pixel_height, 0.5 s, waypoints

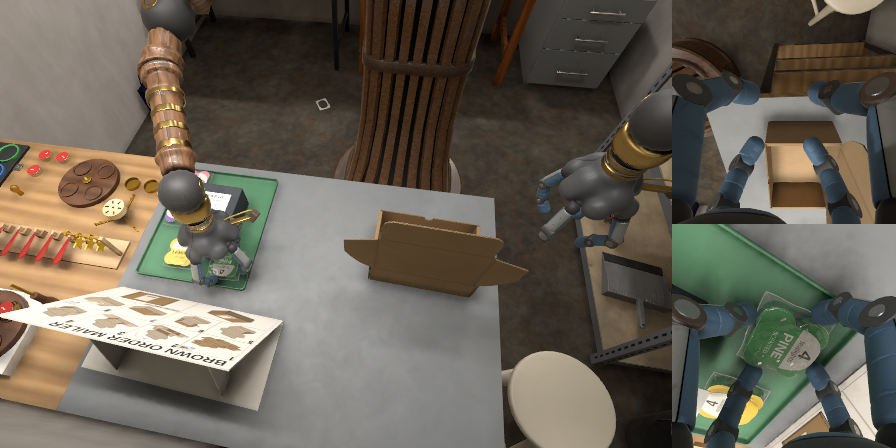R -311 837 384, -1 100 -5, -41 -5 -91, 78, tips 0 -48 180, 50 0 180, 0 49 180, -50 1 180. L 438 665 377, 0 100 0, 54 0 -84, 71, tips 0 45 179, 45 0 179, 0 -45 179, -45 -1 179. Base. Camera 862, -3 86 50, 100 4 0

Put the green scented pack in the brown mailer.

R220256051500500500484t500508496i486500495m500487495r514500495 L563223198500500500501t500500500i500500500m500499501r501500499 B500500500
